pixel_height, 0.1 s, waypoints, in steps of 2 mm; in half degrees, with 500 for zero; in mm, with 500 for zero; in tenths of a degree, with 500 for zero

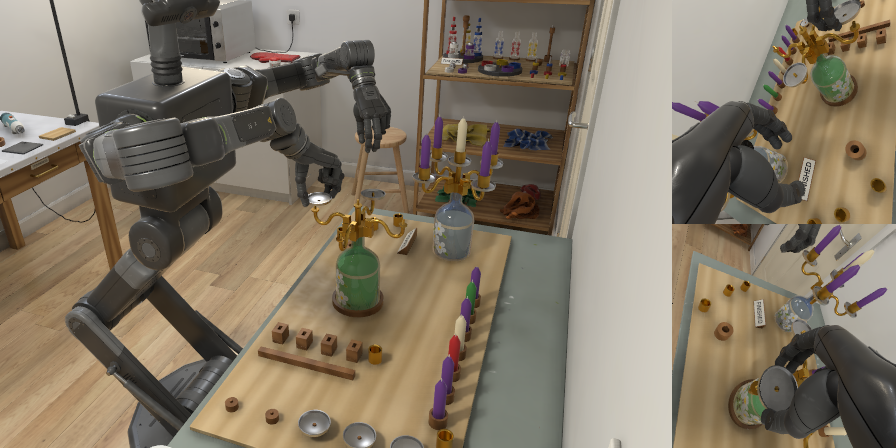R -45 539 1123, 5 100 -2, 78 -2 63, 49, tips 15 11 124, 24 75 125, 6 76 125, -10 43 56, -22 42 51. L 67 515 1370, 0 100 0, -33 0 94, 47, tips 14 -16 124, 24 -78 125, 6 -77 125, -10 -40 66, -21 -39 60. Base. Camera 1571, -1 48 88, 100 2 0

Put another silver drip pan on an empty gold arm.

R317195515500500500486t501511499i499496500m500493499r500500500l500500500 L365142528500500500501t500500500i500500500m500500500r500499498l500500500 B500501500
